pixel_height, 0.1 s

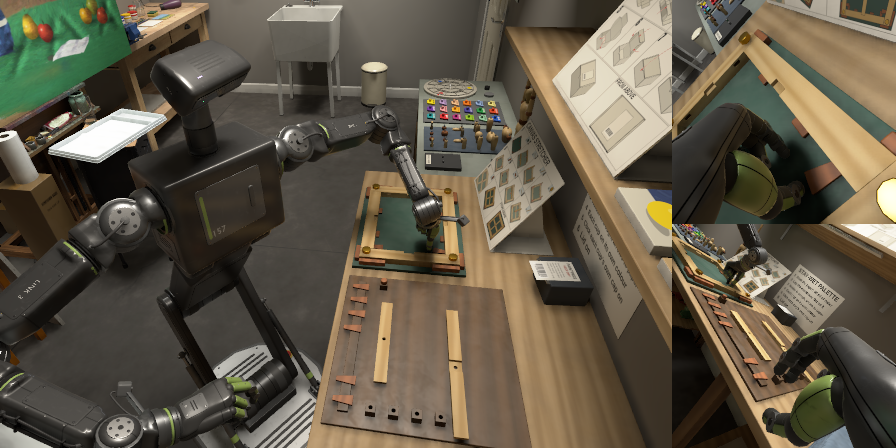R -204 774 440, 41 86 30, 70 -51 50, 36, tips 15 22 124, 24 72 125, 6 72 125, -10 40 66, -22 39 59. L 276 899 1054, -1 100 0, -33 0 -94, 16, tips 15 -25 124, 15 -69 125, 6 -43 72, -10 -41 64, -21 -40 58. Base. Camera 926, -2 61 79, 100 3 0

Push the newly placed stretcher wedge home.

R239405152500500500499t500500500i500500500m500501500r500500500l500500500 L431242026500500499501t500500500i500497501m500500500r500500500l500500500 B500500500
